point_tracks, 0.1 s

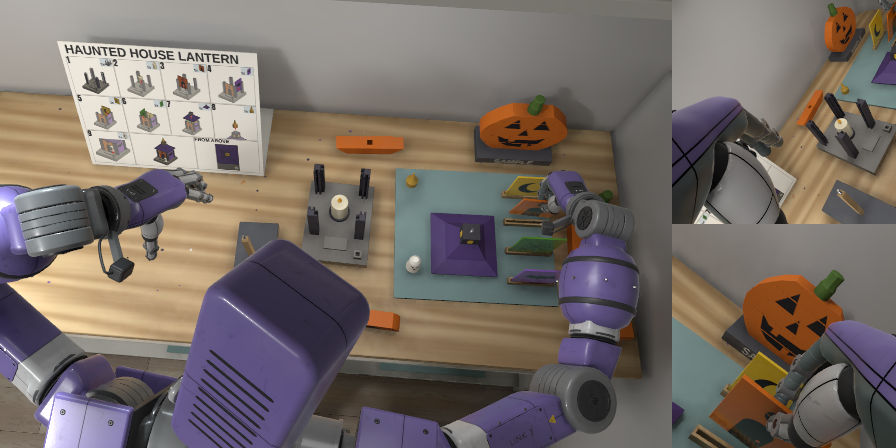R 435 -44 1098, 1 29 96, 0 -96 29, 0, tips 16 40 124, 21 56 123, 4 54 121, -10 40 66. L -236 -1 792, 0 37 93, -59 75 -30, 96, tips 15 12 123, 21 -106 124, 4 -106 125, -13 -107 122. Base. Camera 1146, 0 -37 -93
0: (567.6, 180.6, 0.984)
1: (544.7, 206.5, 1.095)
2: (543.6, 197.5, 1.101)
3: (0.016, 0.040, 0.124)
4: (0.021, 0.056, 0.123)
5: (0.004, 0.054, 0.121)
6: (-0.010, 0.040, 0.066)
10: (151.8, 187.6, 0.681)
11: (150.3, 251.9, 0.775)
12: (203.3, 194.2, 0.810)
13: (0.015, 0.012, 0.123)
14: (0.021, -0.106, 0.124)
15: (0.004, -0.106, 0.125)
16: (-0.013, -0.107, 0.122)
base: (0.000, 0.000, 0.000)

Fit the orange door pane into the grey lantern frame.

0: (557.1, 175.5, 0.964)
1: (535.2, 203.3, 1.075)
2: (534.1, 193.9, 1.081)
3: (0.016, 0.049, 0.121)
4: (0.021, 0.051, 0.121)
5: (0.004, 0.050, 0.119)
10: (151.6, 187.7, 0.681)
11: (150.2, 252.0, 0.775)
12: (203.1, 194.2, 0.810)
